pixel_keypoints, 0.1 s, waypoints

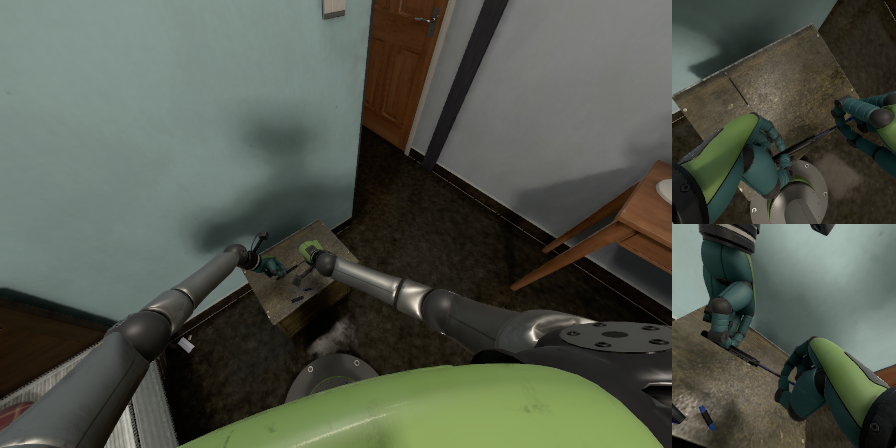R -112 137 883, -7 44 90, -59 -74 31, 0, tips 18 39 106, 19 52 108, 7 45 63, -10 43 56, -22 42 51. L -190 197 867, 72 65 25, 19 17 -97, 0, tips 18 -36 106, 19 -56 107, 6 -45 62, -10 -43 56, -22 -42 51. Camera 949, 0 -59 -81

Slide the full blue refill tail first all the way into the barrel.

R461543495t501510495i503488491r500500500l500500500 L425546501450577494450572507t500495497i501507496m500500500r500500500l500500500
